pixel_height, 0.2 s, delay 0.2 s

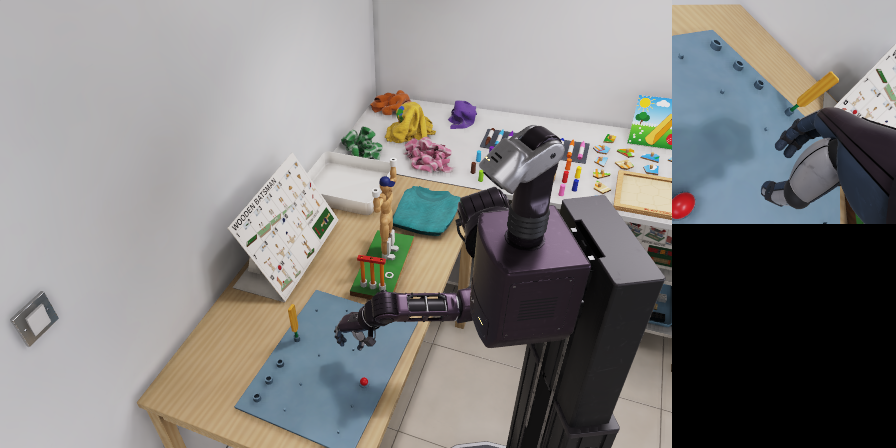R -55 1240 1002, -1 100 1, -89 -1 46, 35, tips 12 16 104, 20 63 105, 5 63 106, -8 34 55, -18 33 50. Base. Camera 1335, -5 63 77, 100 8 0

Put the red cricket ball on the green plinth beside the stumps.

R359364070498471500500t500500500i500500500m500500500l500500500 B500500500
